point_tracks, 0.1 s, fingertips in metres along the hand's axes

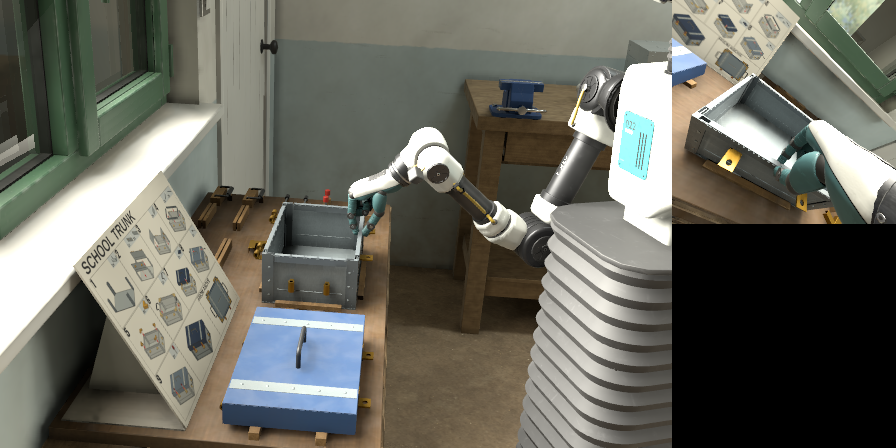R 52 12 1625, -16 91 39, -98 -19 5, 0, tips 15 38 124, 16 56 125, 6 45 63, -10 38 59, -21 39 54. Base. Camera 765, 4 -92 -38
0: (369.9, 175.5, 1.578)
1: (364.6, 229.5, 1.624)
2: (355.2, 227.7, 1.625)
3 thumb: (0.015, 0.038, 0.124)
4 index: (0.016, 0.056, 0.125)
5 middle: (0.006, 0.045, 0.063)
6 ring: (-0.010, 0.038, 0.059)
7 little: (-0.021, 0.039, 0.054)
base: (0.000, 0.000, 0.000)

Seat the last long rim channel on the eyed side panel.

0: (369.5, 177.3, 1.579)
1: (364.3, 231.2, 1.625)
2: (354.7, 229.4, 1.626)
3 thumb: (0.018, 0.055, 0.117)
4 index: (0.019, 0.038, 0.118)
6 ring: (-0.010, 0.039, 0.058)
7 little: (-0.020, 0.039, 0.054)
